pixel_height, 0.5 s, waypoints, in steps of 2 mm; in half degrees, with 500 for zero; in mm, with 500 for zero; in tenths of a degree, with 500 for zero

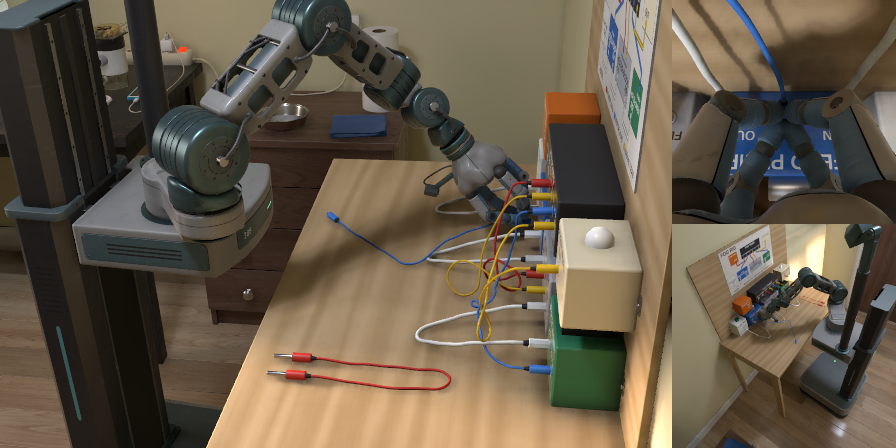R 302 718 1378, 65 75 -12, 65 -47 60, 4, tips 0 -13 156, 14 0 156, 0 10 154, -9 0 154. Base. Camera 1551, -2 47 88, 100 5 0

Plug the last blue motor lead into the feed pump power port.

R527211417500500500496t500514492i477500486m500483489r517500489 B500500500
